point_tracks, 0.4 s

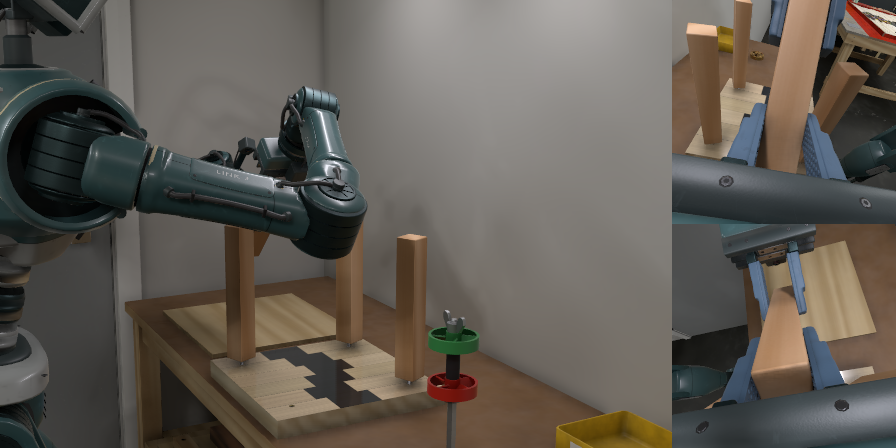R -103 -53 1542, -34 58 74, 88 -8 46, 36. L -132 -12 1609, 44 44 -78, -89 8 -46, 34. Base. Camera 549, 0 -98 -20
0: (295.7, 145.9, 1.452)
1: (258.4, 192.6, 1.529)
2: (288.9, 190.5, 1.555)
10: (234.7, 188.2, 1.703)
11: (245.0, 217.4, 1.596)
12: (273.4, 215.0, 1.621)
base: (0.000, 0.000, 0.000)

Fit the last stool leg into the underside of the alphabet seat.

0: (295.8, 146.1, 1.452)
1: (268.3, 192.0, 1.537)
2: (279.2, 191.2, 1.546)
10: (234.5, 188.3, 1.702)
11: (238.5, 218.0, 1.591)
12: (279.5, 214.5, 1.626)
